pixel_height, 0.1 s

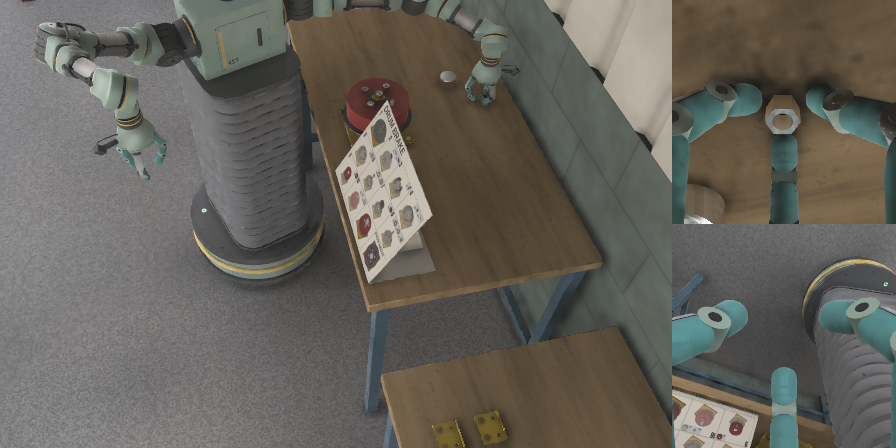R -469 1194 1090, 1 100 0, -16 0 99, 50, tips 0 -33 147, 28 16 147, -28 17 146. L 489 1501 1683, 0 100 0, 44 0 -90, 32, tips 0 24 147, 21 -12 147, -21 -12 147. Base. Camera 1518, 0 80 61, 100 0 0

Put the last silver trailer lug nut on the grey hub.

R145165324500500500501t500500500i500500500m500500500 L480096017500500500498t500498500i499501500m502501500 B500500500
